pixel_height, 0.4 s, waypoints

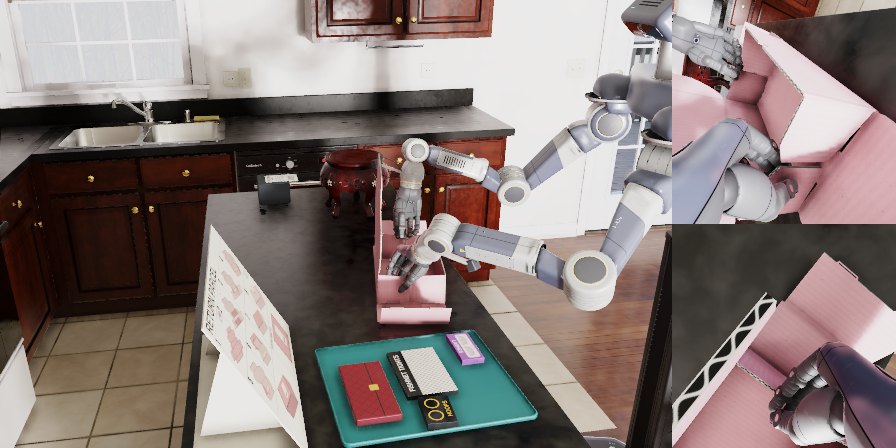R 166 672 1588, -10 63 -77, -7 76 64, 0, tips 13 39 125, 21 46 123, 4 45 123, -11 45 119, -25 49 108. L 147 704 1342, -47 88 6, -12 0 -99, 0, tips 17 -44 122, 21 -56 125, 5 -54 125, -13 -52 123, -27 -53 108. Base. Camera 750, -1 37 93, 100 2 0

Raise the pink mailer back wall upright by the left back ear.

R399239063500500499500t500506498i501508502m500504502r499506503l498504502 L401285052499500499500t500502500i500498500m500498500r500498500l500499500 B500500500
